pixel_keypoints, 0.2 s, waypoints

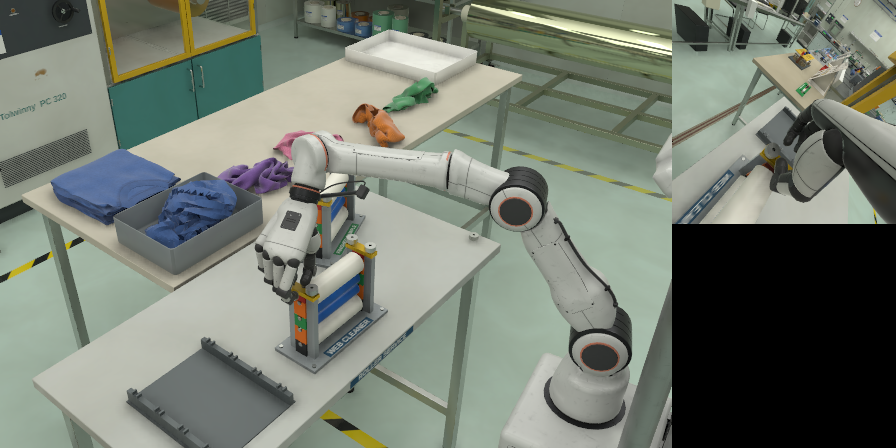R -78 144 1464, 0 85 53, -43 48 -77, 13, tips 24 42 155, 25 92 157, 9 62 105, -14 57 94, -30 55 84. Base. Camera 1103, 0 -84 -54

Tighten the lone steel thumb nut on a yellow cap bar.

R470534493474598495466614492t500500500i500499500m500500500r500500499l500500500 B500500499
